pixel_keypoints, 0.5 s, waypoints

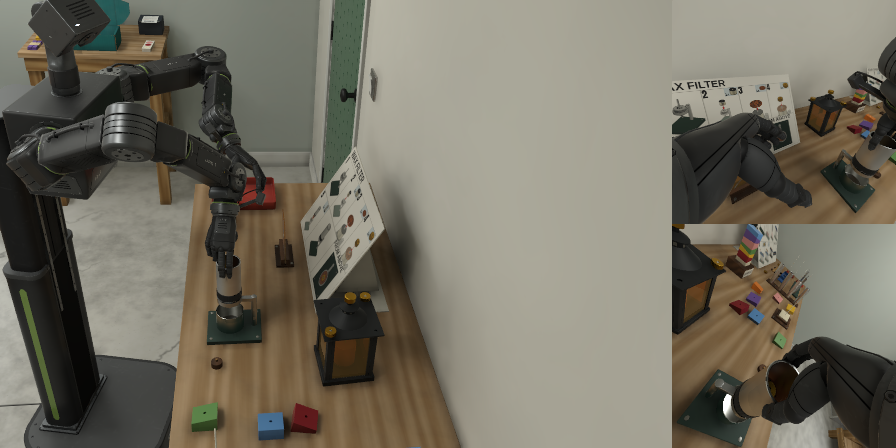R -246 95 1441, -6 83 56, -1 56 -83, 49, tips 12 8 104, 20 70 105, 5 70 105, -9 36 47, -18 35 43. L -241 -92 1619, -11 97 -20, -99 -10 3, 72, tips 13 3 105, 18 -81 106, 3 -82 106, -11 -82 102, -24 -82 89. Base. Camera 1096, 7 -83 -56

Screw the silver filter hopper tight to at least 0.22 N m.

R392495498393548494393570502t500499499i500501500m500501500r500500500l501499501 L412379500388442500426448500t500500500i500500500m500500500r500500500l500500500
